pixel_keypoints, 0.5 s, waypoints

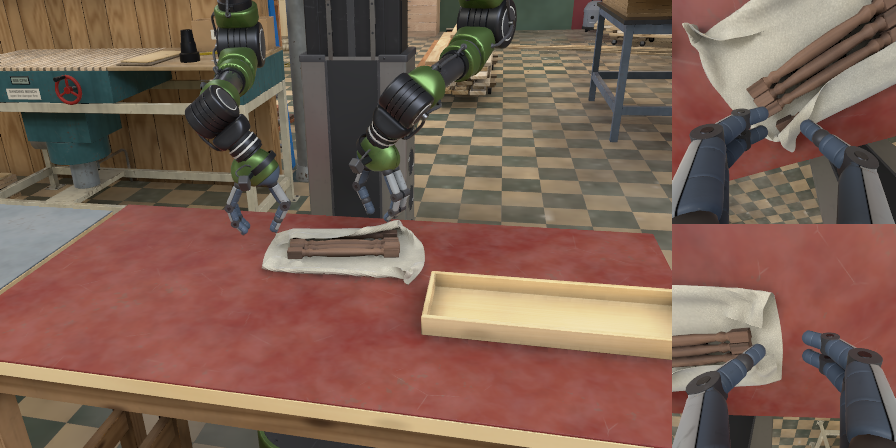R -150 2 1204, 1 91 41, -100 -1 5, 40, tips 0 -29 145, 12 28 146, -12 28 147. L 89 -29 1226, 8 92 39, -74 -21 63, 35, tips 0 27 146, 12 -25 147, -12 -25 146. Base. Camera 559, -5 -91 -41

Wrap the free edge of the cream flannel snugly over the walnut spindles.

R419413500439500500406500500t500500500i500500500m500500500 L510395538511472538515485532t500500500i500501500m500500500 B500500500
